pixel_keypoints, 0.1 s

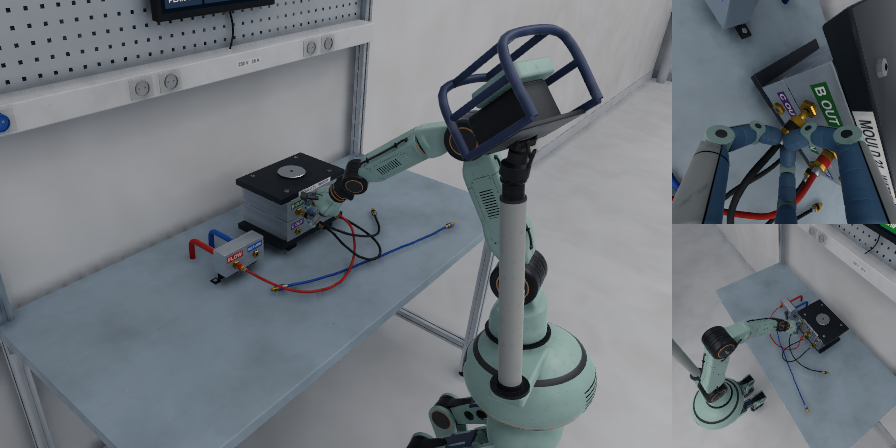R -78 -21 1756, -54 43 72, 26 -73 63, 5, tips 0 -11 134, 7 4 128, -8 10 135. Base. Camera 1009, 4 -86 -51

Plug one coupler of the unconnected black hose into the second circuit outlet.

R493461503472491505474486502t500507496i500500501m508490492 B500500500
